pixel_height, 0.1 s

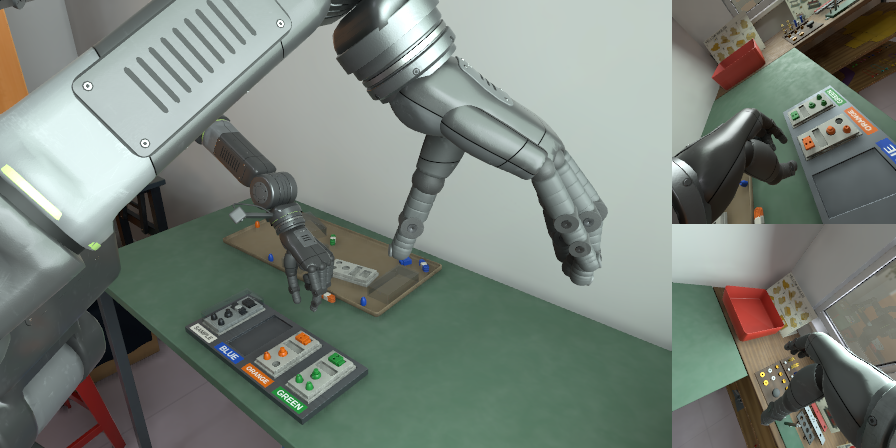R 100 189 333, 0 100 0, 99 0 -14, 96, tips 15 -12 123, 21 106 124, 4 106 125, -13 107 122, -28 104 102. L -77 579 834, -4 98 -17, -72 9 69, 17, tips 15 -24 125, 15 -70 125, 7 -43 74, -10 -40 66, -22 -39 59. Base. Camera 661, -1 45 89, 100 3 0

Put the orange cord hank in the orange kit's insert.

R483247472 L306298082501500500499t500500499i500500500m500500500r500500500l500500500 B500500500
